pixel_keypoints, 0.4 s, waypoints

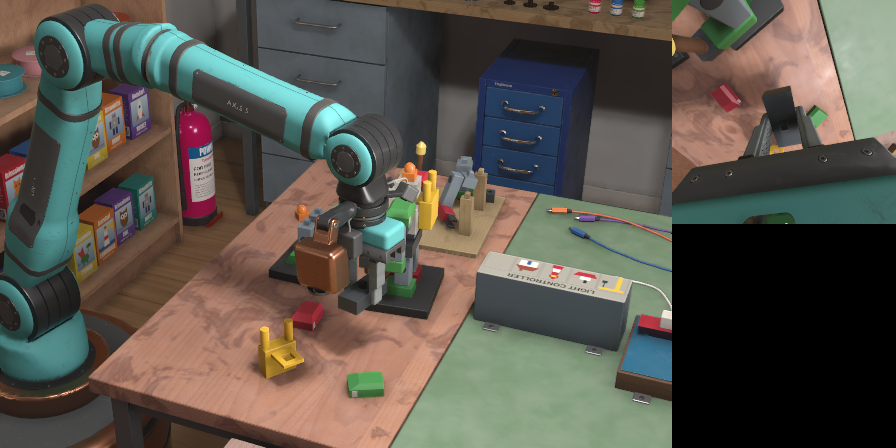R 39 96 1558, 0 88 48, 80 28 -52, 33. Camera 937, 0 -88 -48

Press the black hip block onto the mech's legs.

R468412561458512555483521562
